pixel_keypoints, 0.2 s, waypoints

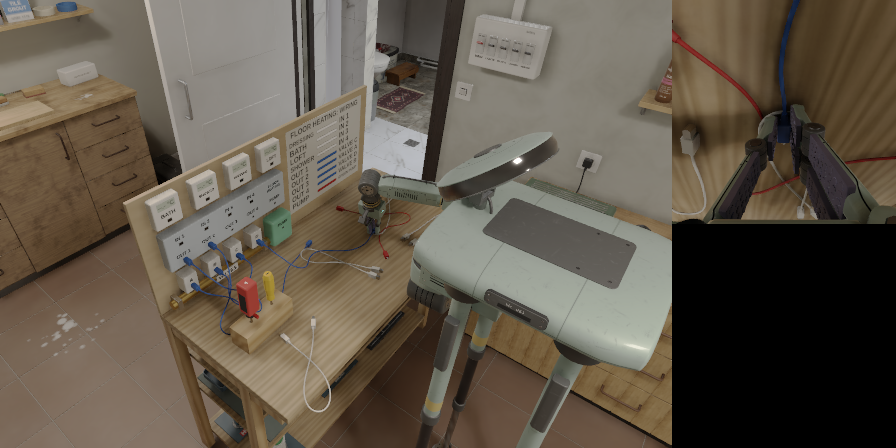R 143 15 1757, 12 62 77, -86 -32 40, 13. Base. Camera 1919, 1 -79 -62

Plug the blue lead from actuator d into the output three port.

R535472497539504498534502496 B500500500
